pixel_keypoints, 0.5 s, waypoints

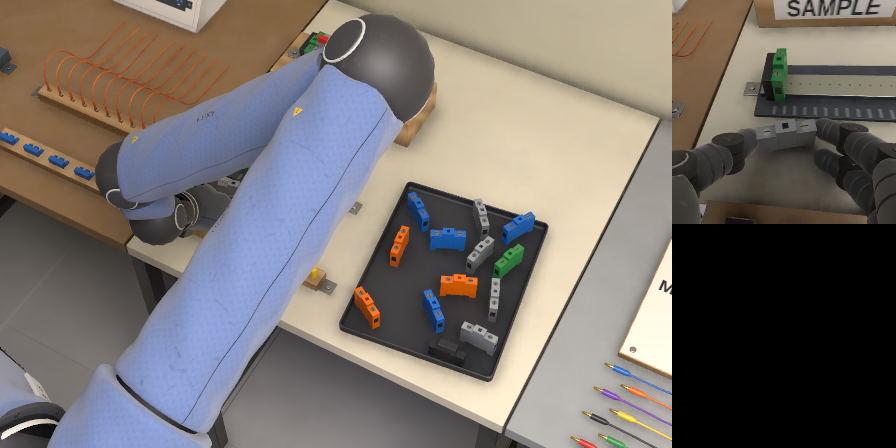R -173 -48 1694, 28 -15 95, 89 41 -19, 50, tips 0 -34 177, 15 37 180, -15 40 178. Base. Camera 2181, -2 -60 -80

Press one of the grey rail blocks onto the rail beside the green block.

R363471502376443501411469502t500503499i500496499m500501501 B500500500
